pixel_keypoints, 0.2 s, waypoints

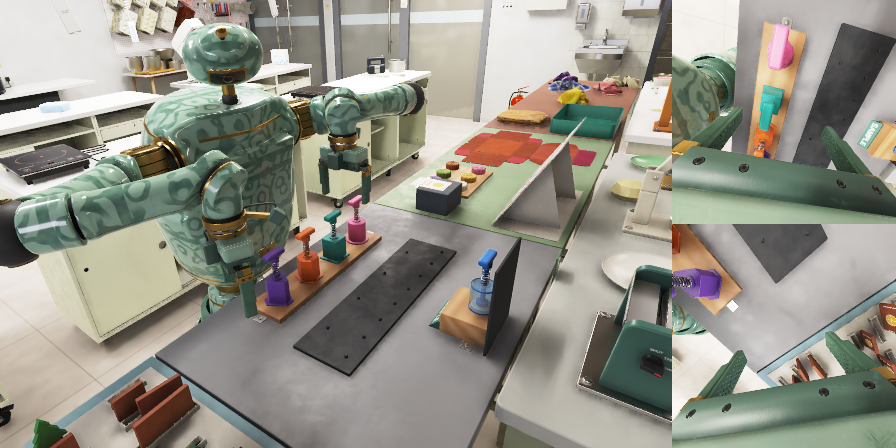R -170 118 750, 5 89 46, 49 38 -79, 110. L 23 -75 1061, 5 89 45, 81 23 -54, 110. Base. Camera 616, -5 -89 -46

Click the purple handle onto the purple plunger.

R391509500392573500415628500 L520374532543449533502435531 B500500500
